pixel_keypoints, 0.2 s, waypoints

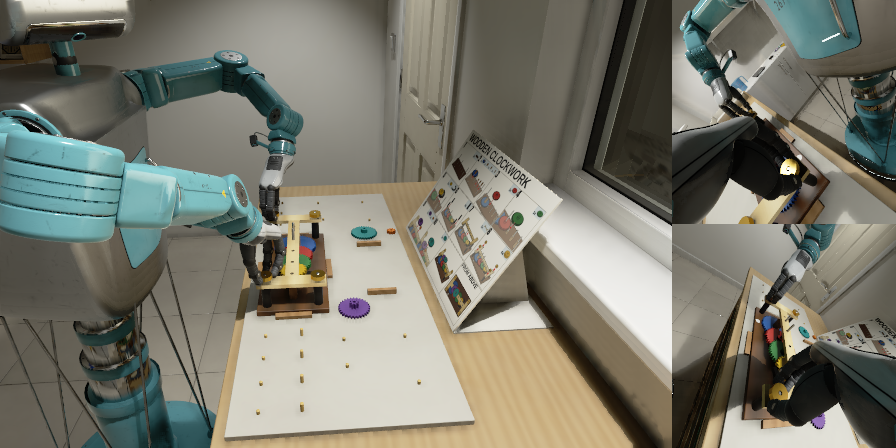R -135 94 858, 1 89 45, 47 -40 78, 19, tips 14 29 124, 24 62 125, 5 63 125. L -151 -28 1098, 1 89 45, 15 -45 88, 19, tips 16 -29 125, 24 -63 125, 7 -64 126. Base. Camera 564, -1 -89 -45

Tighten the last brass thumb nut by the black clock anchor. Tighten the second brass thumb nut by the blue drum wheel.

R424488499423577509434569490t503513496i499493498m500493497 L433411499440478493434485507t499486496i499506498m499508497 B500500500
